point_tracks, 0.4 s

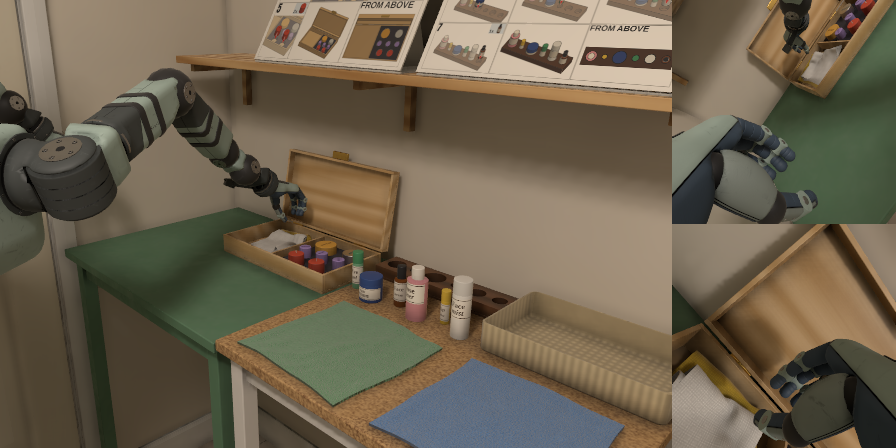R -115 -24 1518, 19 84 51, 66 -49 57, 23, tips 13 22 104, 18 56 105, 3 59 105, -11 57 102. L -565 -98 1348, 8 92 38, -80 28 -52, 31, tips 13 -17 104, 17 -61 105, 3 -61 105, -11 -61 102. Base. Camera 1339, 1 -95 -32
0: (277.0, 170.6, 1.457)
1: (282.4, 217.5, 1.506)
2: (294.6, 209.2, 1.530)
3: (0.013, 0.022, 0.104)
4: (0.018, 0.056, 0.105)
5: (0.003, 0.059, 0.105)
6: (-0.011, 0.057, 0.102)
10: (65.2, 125.0, 1.303)
11: (66.7, 181.4, 1.335)
12: (90.3, 175.7, 1.361)
13: (0.013, -0.017, 0.104)
14: (0.017, -0.061, 0.105)
15: (0.003, -0.061, 0.105)
16: (-0.011, -0.061, 0.102)
base: (0.000, 0.000, 0.000)

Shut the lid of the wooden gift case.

0: (286.8, 149.2, 1.382)
1: (301.1, 194.0, 1.447)
2: (309.8, 185.6, 1.461)
3: (0.013, 0.027, 0.103)
4: (0.018, 0.053, 0.104)
5: (0.003, 0.056, 0.105)
6: (-0.011, 0.056, 0.102)
10: (65.1, 125.0, 1.302)
11: (66.6, 181.3, 1.334)
12: (90.2, 175.6, 1.361)
13: (0.012, -0.017, 0.104)
14: (0.017, -0.062, 0.105)
15: (0.003, -0.060, 0.106)
16: (-0.010, -0.061, 0.102)
